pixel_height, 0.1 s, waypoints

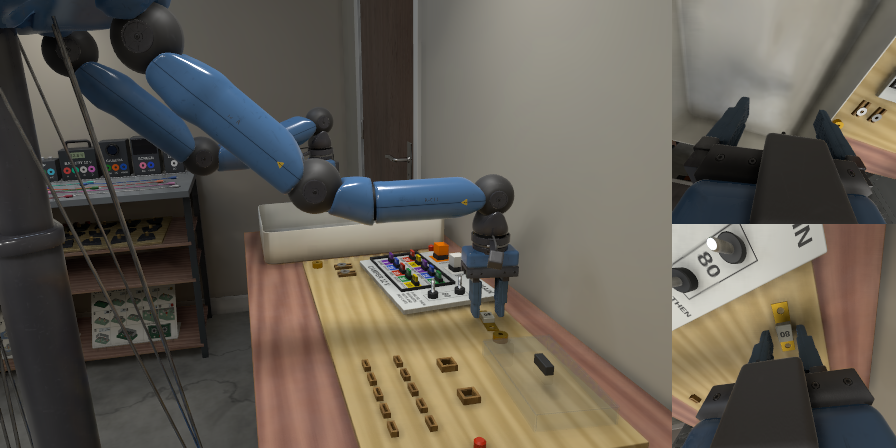R 271 459 947, 0 100 0, 100 0 2, 36. L -51 364 1454, 0 100 0, 36 0 -93, 94. Base. Camera 497, -1 28 96, 100 4 0

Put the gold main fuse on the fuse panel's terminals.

R486312029 L322202134499500500500 B500500500
